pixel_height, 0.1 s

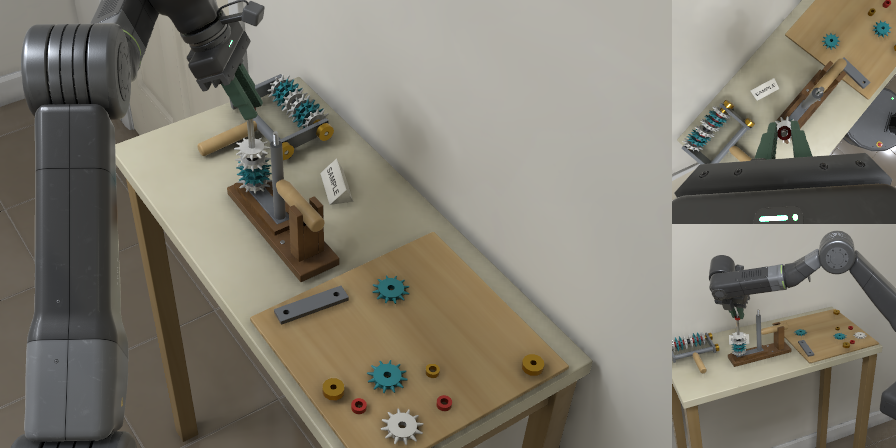R -129 910 1194, 41 91 -9, -22 0 -98, 19. Camera 1102, 0 70 72, 100 0 0

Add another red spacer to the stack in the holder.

R250115171500500500481
